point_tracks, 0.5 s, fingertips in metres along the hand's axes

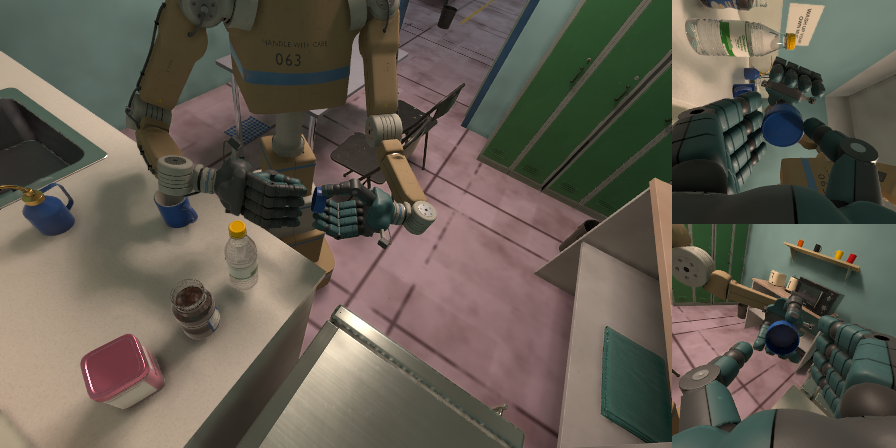R -108 -74 758, 96 14 24, 13 54 -83, 93, tips 0 -61 180, 43 58 183, 14 58 183, -14 58 183, -43 58 183. L -24 -56 782, -96 -15 -24, 28 -57 -77, 57, tips 0 42 179, 43 -41 183, 14 -41 183, -14 -41 183, -43 -41 183. Camera 1690, 16 -61 -78
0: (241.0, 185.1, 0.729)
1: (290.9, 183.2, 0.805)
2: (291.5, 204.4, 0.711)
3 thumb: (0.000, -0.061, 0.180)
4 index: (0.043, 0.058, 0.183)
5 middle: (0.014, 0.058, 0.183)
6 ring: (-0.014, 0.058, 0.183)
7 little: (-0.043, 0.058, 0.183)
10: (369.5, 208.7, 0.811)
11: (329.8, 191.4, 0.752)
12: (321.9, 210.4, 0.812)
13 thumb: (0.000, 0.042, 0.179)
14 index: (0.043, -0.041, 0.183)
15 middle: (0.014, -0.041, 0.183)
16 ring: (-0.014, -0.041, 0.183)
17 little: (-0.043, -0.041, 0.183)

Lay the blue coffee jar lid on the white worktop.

0: (260.5, 189.3, 0.745)
1: (307.8, 188.0, 0.816)
2: (310.2, 207.1, 0.731)
3 thumb: (0.000, -0.056, 0.180)
4 index: (0.043, 0.053, 0.183)
5 middle: (0.014, 0.053, 0.183)
6 ring: (-0.014, 0.053, 0.183)
7 little: (-0.043, 0.053, 0.183)
10: (369.8, 208.9, 0.811)
11: (329.3, 193.6, 0.758)
12: (323.0, 208.8, 0.806)
13 thumb: (0.000, 0.014, 0.172)
14 index: (0.043, -0.028, 0.181)
15 middle: (0.014, -0.027, 0.180)
16 ring: (-0.014, -0.027, 0.180)
17 little: (-0.043, -0.028, 0.181)
